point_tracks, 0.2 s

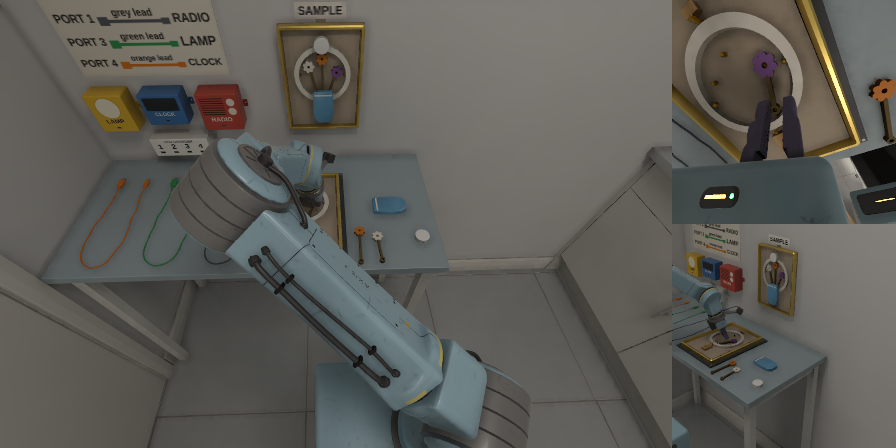R -53 -58 825, 10 35 93, 96 22 -18, 15. Camera 671, 0 -62 -78
0: (307.0, 179.4, 0.713)
1: (308.9, 199.6, 0.828)
2: (321.4, 202.3, 0.822)

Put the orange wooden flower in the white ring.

0: (321.6, 185.5, 0.686)
1: (320.1, 205.7, 0.801)
2: (333.4, 207.7, 0.797)
